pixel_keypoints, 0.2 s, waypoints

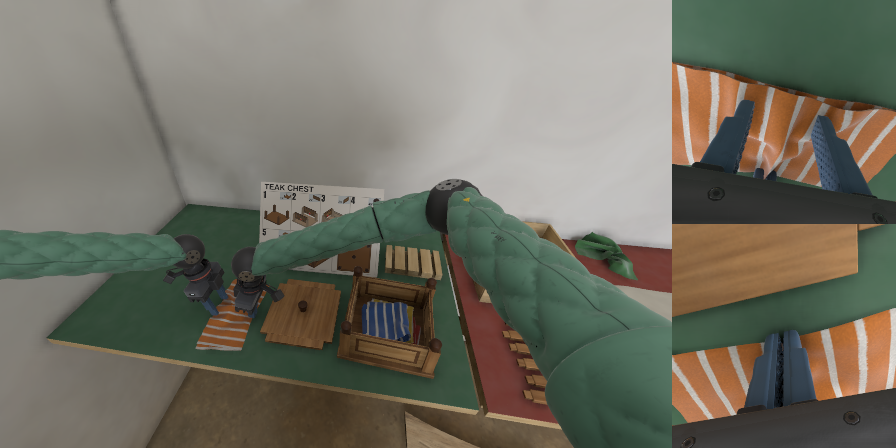R -249 264 841, -14 78 61, -16 59 -79, 3. L -350 238 842, 17 81 57, 16 -59 79, 48. Camera 731, 0 -80 -60

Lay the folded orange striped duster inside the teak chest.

R415591502418627497416633506 L363575501
